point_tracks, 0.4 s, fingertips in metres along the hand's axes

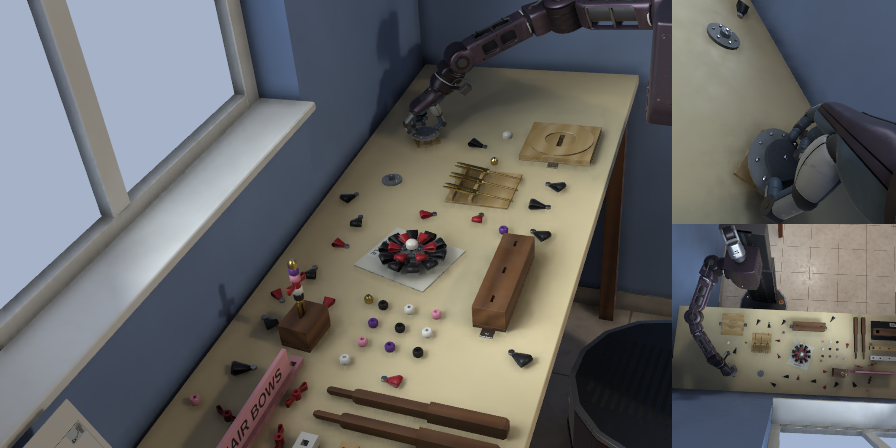R 221 -224 2083, 13 82 55, -98 19 -5, 30, tips 13 10 91, 13 68 92, 5 36 62, -9 34 55, -18 33 50. Base. Camera 1021, -13 -82 -55
0: (421.1, 87.8, 2.017)
1: (434.3, 130.3, 2.085)
2: (414.8, 134.0, 2.082)
3 thumb: (0.013, 0.010, 0.091)
4 index: (0.013, 0.068, 0.092)
5 middle: (0.005, 0.036, 0.062)
6 ring: (-0.009, 0.034, 0.055)
7 little: (-0.018, 0.033, 0.050)
base: (0.000, 0.000, 0.000)

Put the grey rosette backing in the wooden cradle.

0: (421.4, 88.5, 2.018)
1: (433.4, 131.2, 2.086)
2: (416.4, 134.4, 2.084)
3 thumb: (0.014, 0.015, 0.091)
4 index: (0.014, 0.064, 0.091)
5 middle: (0.005, 0.036, 0.063)
